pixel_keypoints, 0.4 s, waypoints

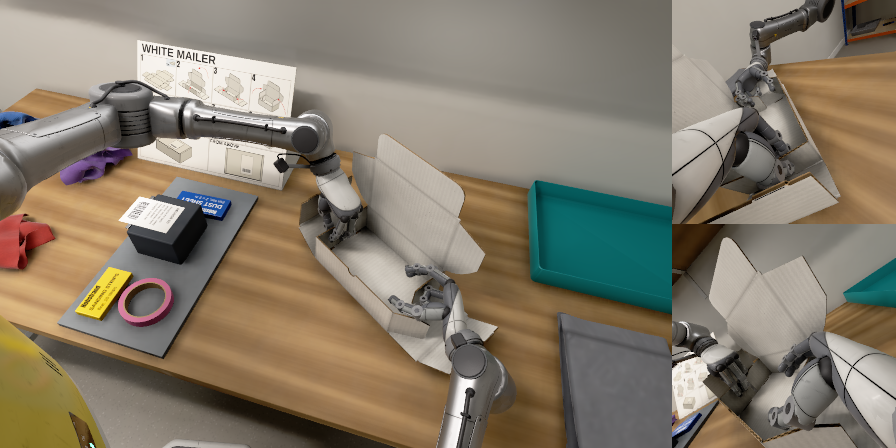R 135 120 807, -79 -24 56, 56 -67 49, 54, tips 13 14 134, 25 83 135, 9 84 135, -10 44 72. L -5 22 912, -12 67 73, -70 -58 42, 0, tips 17 -42 133, 25 -55 135, 6 -56 135, -11 -47 60. Base. Camera 754, 3 -65 -76

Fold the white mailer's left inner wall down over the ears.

R625626511559611503575576506t500503500i500499500m493498500r500499500 L503457505493510504500518505t502465482i496517492m499519488r500500500 B500500500
